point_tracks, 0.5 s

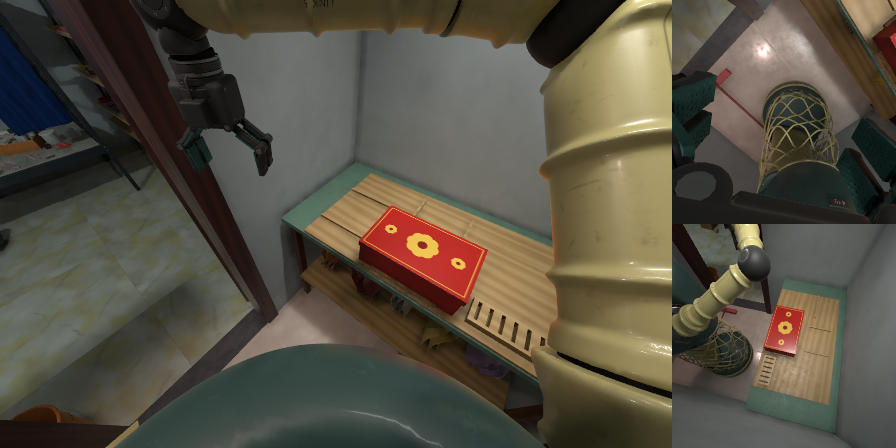R -193 -110 429, 0 69 73, 99 8 -7, 112. Base. Head 6 47. Camera 733, 0 -69 -73
0: (208.3, 97.1, 0.342)
1: (201.3, 163.7, 0.434)
2: (267.5, 167.8, 0.424)
base: (0.000, 0.000, 0.000)
head: (0.107, 0.813)

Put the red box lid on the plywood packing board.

0: (212.2, 107.4, 0.355)
1: (204.6, 168.3, 0.449)
2: (268.4, 174.0, 0.439)
